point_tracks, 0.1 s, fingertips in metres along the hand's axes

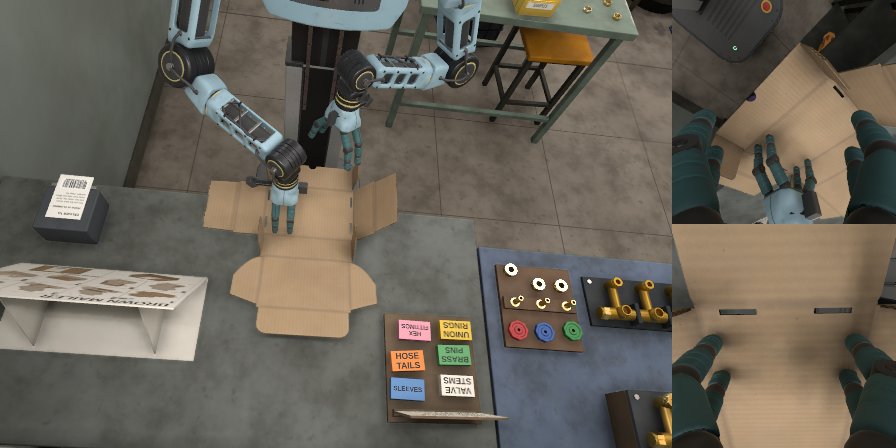R -133 -41 1183, -11 45 89, 4 -89 46, 105, tips 19 -61 132, 19 61 131, -19 61 132, -19 -60 132. L -3 -194 1153, -21 60 77, 68 66 -33, 112, tips 19 66 131, 19 -66 131, -19 -66 131, -19 66 131. Base. Camera 1062, 12 -45 -89
0: (284.3, 182.5, 1.077)
1: (281.3, 228.8, 1.155)
2: (285.7, 186.4, 1.212)
3 thumb: (0.019, -0.061, 0.132)
4 index: (0.019, 0.061, 0.131)
5 middle: (-0.019, 0.061, 0.132)
6 ring: (-0.019, -0.060, 0.132)
10: (344.6, 107.6, 1.061)
11: (351.7, 161.8, 1.131)
12: (316.3, 130.2, 1.175)
13 thumb: (0.019, 0.066, 0.131)
14 index: (0.019, -0.066, 0.131)
15 middle: (-0.019, -0.066, 0.131)
16 ring: (-0.019, 0.066, 0.131)
base: (0.000, 0.000, 0.000)

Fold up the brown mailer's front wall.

0: (283.6, 184.5, 1.086)
1: (280.5, 230.1, 1.165)
2: (285.2, 187.7, 1.221)
4 index: (0.019, 0.060, 0.132)
10: (342.3, 110.4, 1.076)
11: (345.5, 166.3, 1.133)
12: (322.8, 132.3, 1.201)
